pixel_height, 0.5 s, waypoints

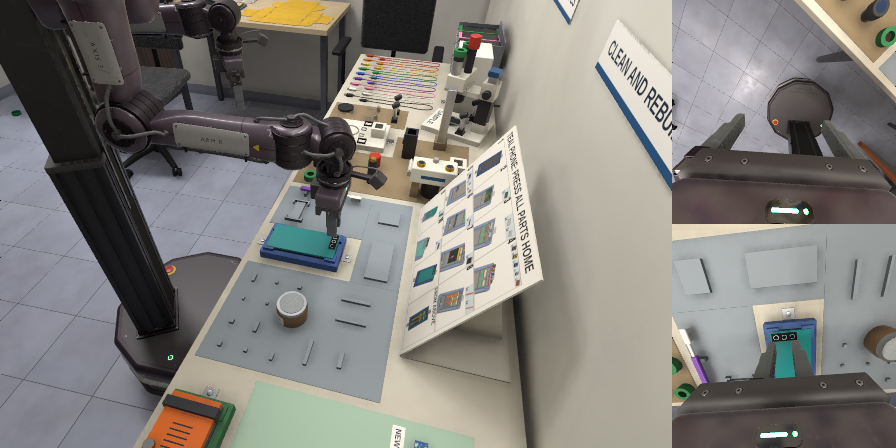R 8 574 619, 1 100 0, -25 0 -97, 22. L -264 489 1051, 0 100 0, 31 0 -95, 110. Base. Camera 652, 1 68 74, 100 -2 0

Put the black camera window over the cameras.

R306192160495500483576 L236096163 B500500500
